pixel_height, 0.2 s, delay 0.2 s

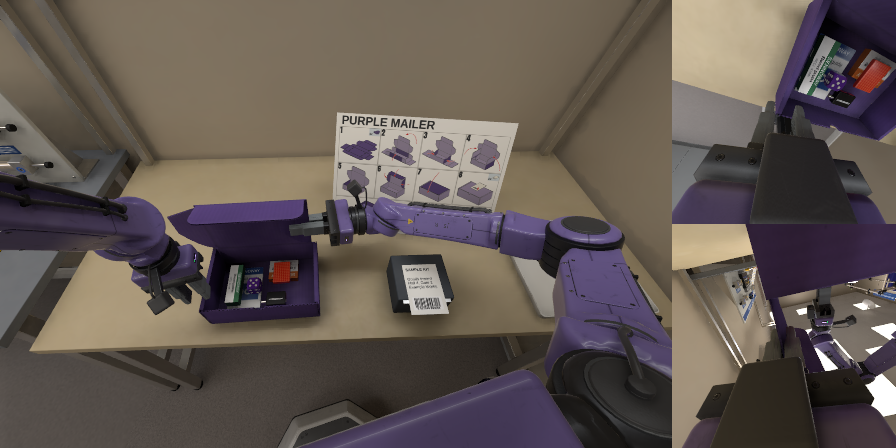R -91 501 385, -99 -1 -14, 14 0 -99, 8. L -280 534 244, 9 100 -1, 97 -8 24, 27. Base. Head -16 52. Camera 644, 0 79 62, 100 0 0

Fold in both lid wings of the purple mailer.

R293225142500500500492 L167281123488454450492 B500500500 E501500
